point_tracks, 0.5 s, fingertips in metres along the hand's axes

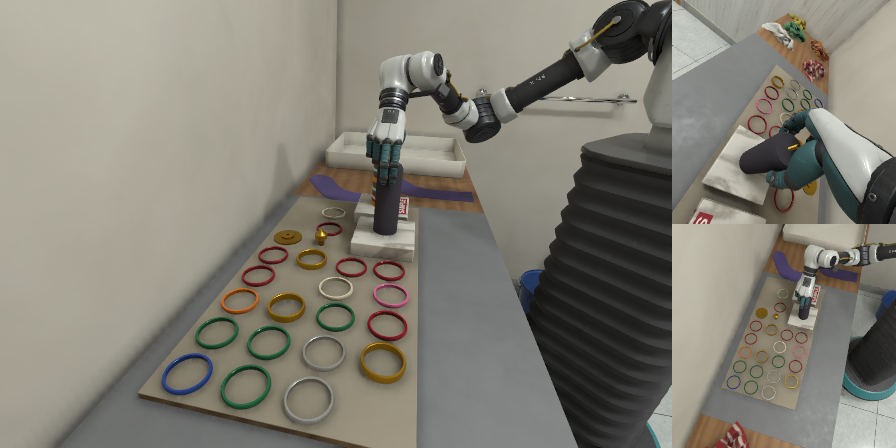R 122 -114 764, -2 88 47, -26 45 -86, 61, tips 15 8 125, 24 84 125, 6 85 126, -10 40 66, -21 39 59. Base. Camera 438, 2 -89 -45
0: (394.8, 117.2, 0.708)
1: (391.3, 166.6, 0.799)
2: (386.8, 178.1, 0.730)
3 thumb: (0.015, 0.008, 0.125)
4 index: (0.024, 0.084, 0.125)
5 middle: (0.006, 0.085, 0.126)
6 ring: (-0.010, 0.040, 0.066)
7 little: (-0.021, 0.039, 0.059)
base: (0.000, 0.000, 0.000)

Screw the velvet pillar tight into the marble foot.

0: (394.3, 116.8, 0.707)
1: (389.5, 167.3, 0.793)
2: (388.4, 177.1, 0.732)
3 thumb: (0.015, 0.017, 0.124)
4 index: (0.023, 0.078, 0.125)
5 middle: (0.006, 0.077, 0.125)
6 ring: (-0.010, 0.040, 0.065)
7 little: (-0.021, 0.040, 0.059)
